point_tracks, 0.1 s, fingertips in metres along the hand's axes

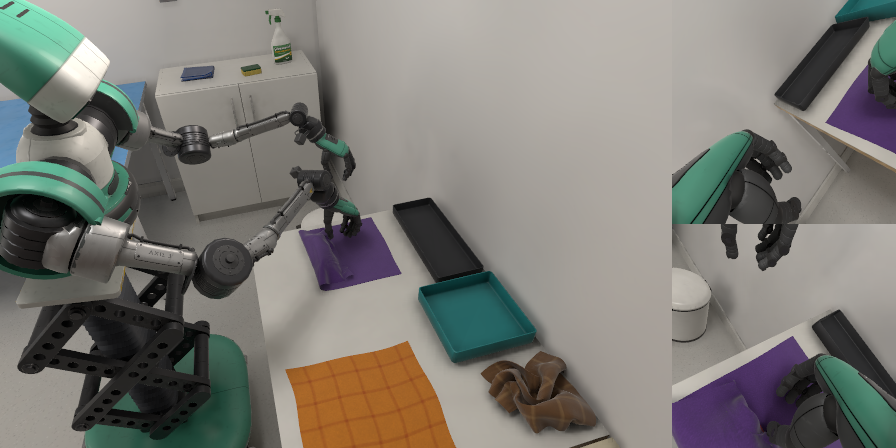R 4 22 1193, -8 84 54, 77 -29 56, 30, tips 15 25 125, 21 70 125, 4 69 126, -12 70 122, -28 71 109. L 5 -150 1326, 5 78 62, -99 -3 12, 30, tips 15 -25 124, 21 -69 125, 4 -69 125, -12 -69 121, -28 -72 109. Base. Camera 802, -5 -78 -63
0: (340.0, 193.2, 1.129)
1: (329.4, 233.7, 1.179)
2: (343.2, 228.4, 1.207)
3 thumb: (0.015, 0.025, 0.125)
4 index: (0.021, 0.070, 0.125)
5 middle: (0.004, 0.069, 0.126)
6 ring: (-0.012, 0.070, 0.122)
7 little: (-0.028, 0.071, 0.109)
10: (334.8, 139.6, 1.251)
11: (328.8, 174.4, 1.328)
12: (344.7, 174.7, 1.323)
13 thumb: (0.015, -0.025, 0.124)
14 index: (0.021, -0.069, 0.125)
15 middle: (0.004, -0.069, 0.125)
16 ring: (-0.012, -0.069, 0.121)
17 little: (-0.028, -0.072, 0.109)
base: (0.000, 0.000, 0.000)

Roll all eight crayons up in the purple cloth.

0: (341.4, 190.9, 1.129)
1: (329.1, 231.8, 1.175)
2: (342.9, 227.3, 1.204)
10: (334.8, 139.6, 1.251)
11: (328.8, 174.4, 1.329)
12: (344.7, 174.7, 1.323)
17 little: (-0.028, -0.071, 0.109)
